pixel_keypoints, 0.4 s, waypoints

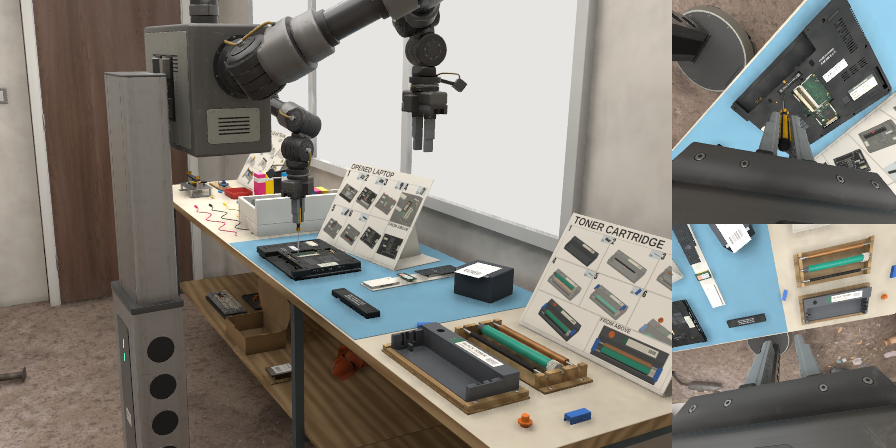R 195 -176 1617, 0 97 24, 48 21 -85, 30. L -112 -17 2151, 0 97 24, 49 -21 85, 14. Base. Camera 1457, 0 -97 -24

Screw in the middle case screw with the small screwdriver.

R587301500 L461433501462492499462493503 B500500499
